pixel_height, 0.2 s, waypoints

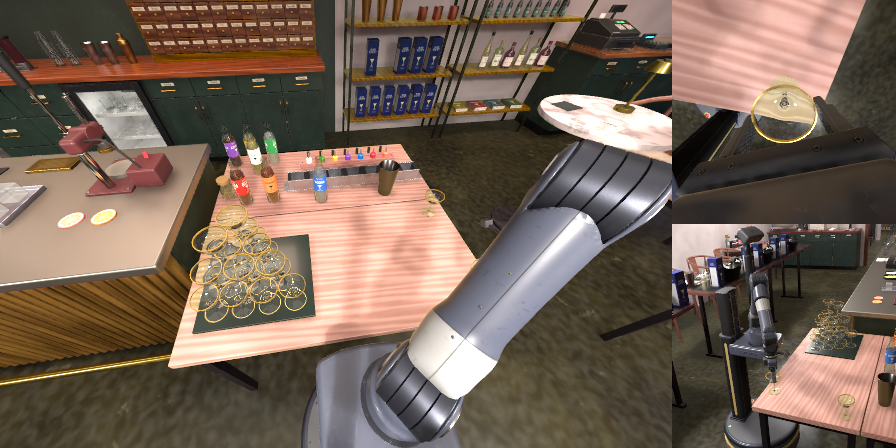R 466 634 376, -1 100 1, 80 0 60, 83. Base. Head -7 48. Camera 777, 0 74 67, 100 0 0

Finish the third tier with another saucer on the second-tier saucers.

R477264175499498500498 B500500500
